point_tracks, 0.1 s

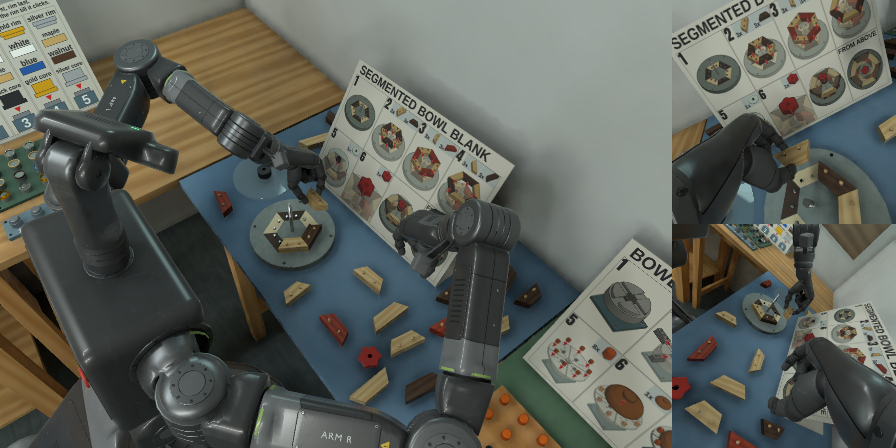R 138 65 921, 1 62 79, -59 -63 50, 28, tips 15 17 125, 15 77 126, 6 44 74, -10 40 66, -21 39 60. L -54 -64 1116, 17 76 63, -79 49 -37, 10, tips 16 -30 124, 16 -65 125, 6 -45 63, -10 -43 56, -22 -42 51. Base. Camera 931, -1 -61 -79
0: (420.3, 217.6, 0.826)
1: (421.2, 268.7, 0.908)
2: (403.2, 250.5, 0.933)
3: (0.015, 0.017, 0.125)
4: (0.015, 0.077, 0.126)
5: (0.006, 0.044, 0.074)
6: (-0.010, 0.040, 0.066)
7: (-0.021, 0.039, 0.060)
10: (298.4, 146.7, 1.041)
11: (304.6, 196.8, 1.111)
12: (315.7, 190.5, 1.122)
13: (0.016, -0.030, 0.124)
14: (0.016, -0.065, 0.125)
15: (0.006, -0.045, 0.063)
16: (-0.010, -0.043, 0.056)
17: (-0.022, -0.042, 0.051)
base: (0.000, 0.000, 0.000)

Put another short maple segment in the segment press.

0: (420.4, 217.4, 0.826)
1: (421.2, 268.5, 0.908)
2: (403.2, 250.3, 0.933)
3: (0.015, 0.016, 0.125)
7: (-0.021, 0.039, 0.059)
10: (296.6, 156.8, 1.058)
11: (304.7, 204.5, 1.130)
12: (312.0, 200.2, 1.138)
13: (0.019, -0.053, 0.116)
14: (0.019, -0.042, 0.116)
16: (-0.011, -0.043, 0.056)
17: (-0.021, -0.042, 0.051)
